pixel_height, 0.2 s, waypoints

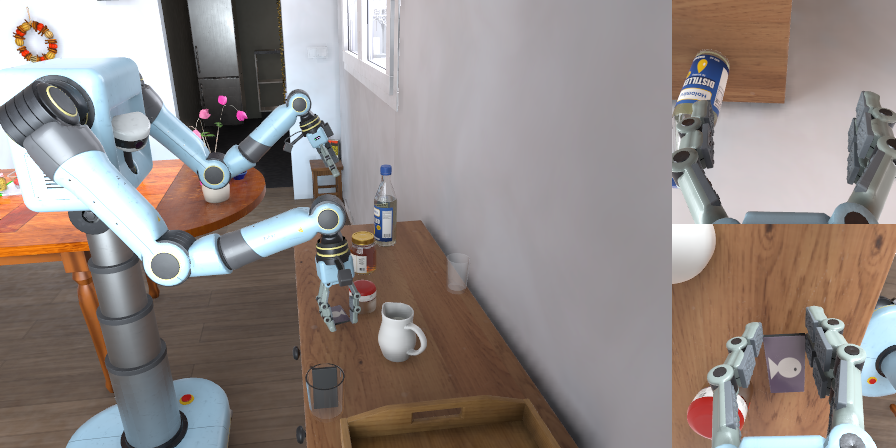R -6 585 845, 9 99 -12, -96 5 -28, 37. L -16 441 1427, 42 90 5, -11 0 99, 104. Camera 630, -1 40 92, 100 3 0

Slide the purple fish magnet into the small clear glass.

R348313065486492489490 L334169190
